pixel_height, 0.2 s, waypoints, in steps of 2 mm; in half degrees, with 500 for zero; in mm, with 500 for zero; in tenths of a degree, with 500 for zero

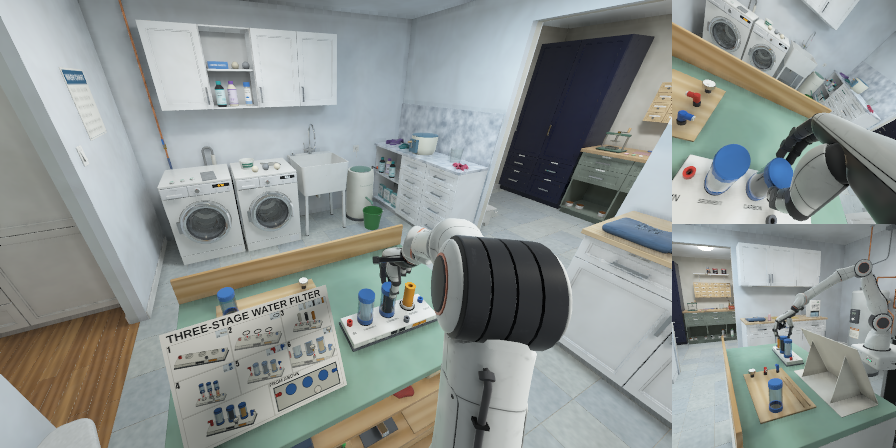R 187 623 691, -1 100 0, -8 0 100, 49, tips 21 30 176, 34 100 178, 8 101 178, -14 58 83, -31 58 75. Base. Camera 1644, 0 48 88, 100 0 0

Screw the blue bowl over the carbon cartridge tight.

R389286509500516500485t501517497i499493499m500494499r499501498l500500498 B500500500
